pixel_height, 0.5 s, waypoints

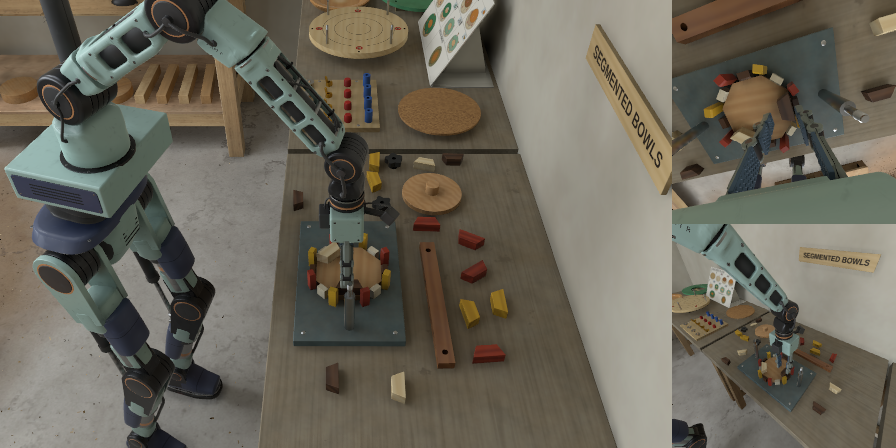R 18 950 862, 1 100 0, -1 0 -100, 39. Base. Camera 1042, 0 69 72, 100 0 0

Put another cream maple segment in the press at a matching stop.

R319214118500537500500
